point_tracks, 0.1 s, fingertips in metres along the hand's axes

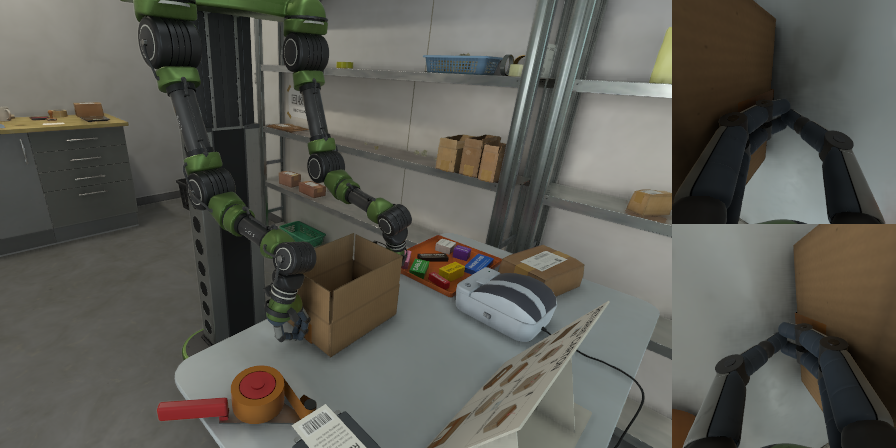R -101 280 957, 19 74 65, 71 -56 43, 0, tips 0 -5 145, 12 3 146, -12 2 145. L 133 203 1166, -36 92 17, 64 11 76, 0, tips 0 6 144, 12 -2 145, -12 -3 146. Base. Camera 666, 4 -92 -39
0: (282.2, 305.0, 0.879)
1: (292.3, 335.8, 0.953)
2: (298.2, 330.4, 0.962)
3 thumb: (0.000, -0.005, 0.145)
4 index: (0.012, 0.003, 0.146)
5 middle: (-0.012, 0.002, 0.145)
10: (392.8, 253.3, 1.146)
11: (379.8, 288.3, 1.174)
12: (376.3, 288.4, 1.159)
13 thumb: (0.000, 0.006, 0.144)
14 index: (0.012, -0.002, 0.145)
15 middle: (-0.012, -0.003, 0.146)
base: (0.000, 0.000, 0.000)

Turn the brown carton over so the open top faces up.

0: (283.9, 307.2, 0.885)
1: (292.9, 338.0, 0.958)
2: (298.8, 332.7, 0.967)
3 thumb: (0.000, -0.003, 0.144)
4 index: (0.012, 0.002, 0.145)
5 middle: (-0.012, 0.006, 0.146)
10: (391.9, 256.0, 1.145)
11: (379.1, 290.8, 1.175)
12: (375.5, 291.1, 1.160)
13 thumb: (0.000, 0.004, 0.144)
14 index: (0.012, -0.005, 0.146)
15 middle: (-0.012, -0.001, 0.145)
